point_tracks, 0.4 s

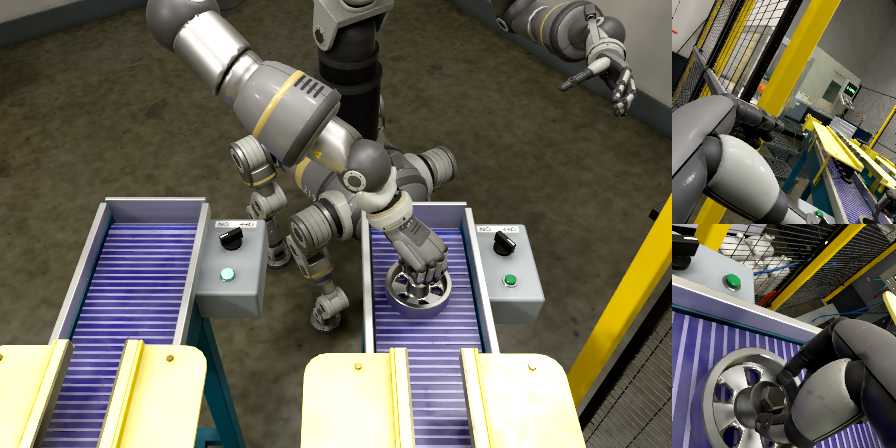R 125 73 907, 0 67 75, 84 40 -36, 16, tips 12 19 105, 12 59 106, 5 36 62, -8 34 55, -18 33 50. L 423 -218 1014, -75 60 -28, -58 -38 72, 81, tips 13 10 103, 18 -89 104, 3 -89 105, -11 -90 102, -24 -88 86. Camera 770, 0 -67 -74
0: (428.1, 217.8, 0.817)
1: (408.2, 266.8, 0.913)
2: (430.0, 277.2, 0.900)
3: (0.012, 0.019, 0.105)
4: (0.012, 0.059, 0.106)
5: (0.005, 0.036, 0.062)
6: (-0.008, 0.034, 0.055)
7: (-0.018, 0.033, 0.050)
10: (633.0, 54.9, 1.048)
11: (563.4, 85.7, 1.050)
12: (616.6, 99.5, 0.977)
13: (0.013, 0.010, 0.103)
14: (0.018, -0.089, 0.104)
15: (0.003, -0.089, 0.105)
16: (-0.011, -0.090, 0.102)
17: (-0.024, -0.088, 0.086)

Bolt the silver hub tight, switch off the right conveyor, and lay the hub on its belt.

0: (429.4, 217.3, 0.817)
1: (408.1, 271.2, 0.907)
2: (432.4, 272.9, 0.905)
3: (0.012, 0.018, 0.105)
10: (633.2, 54.9, 1.048)
11: (563.6, 85.7, 1.050)
12: (616.8, 99.5, 0.977)
